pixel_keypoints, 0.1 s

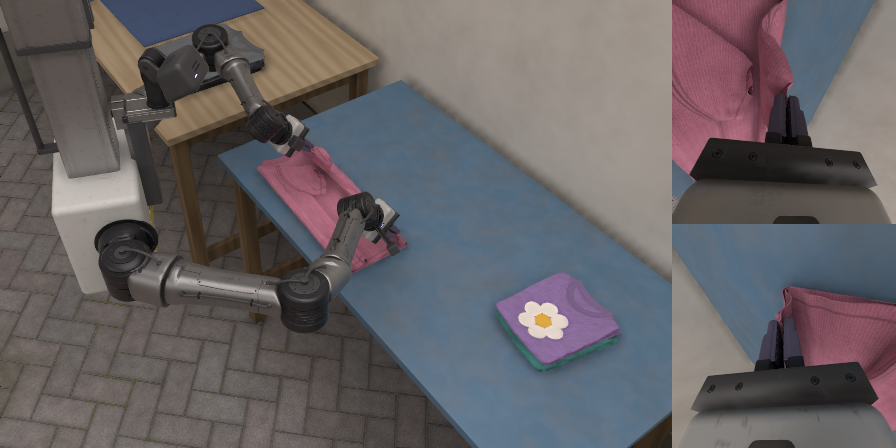R 140 13 1790, 52 27 81, -63 76 15, 5. L -82 -220 1937, 57 21 79, 58 -78 -22, 3. Camera 1347, 1 -70 -71

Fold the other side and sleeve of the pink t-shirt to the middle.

R527492500555502499546517500 L434374502465386501462393501
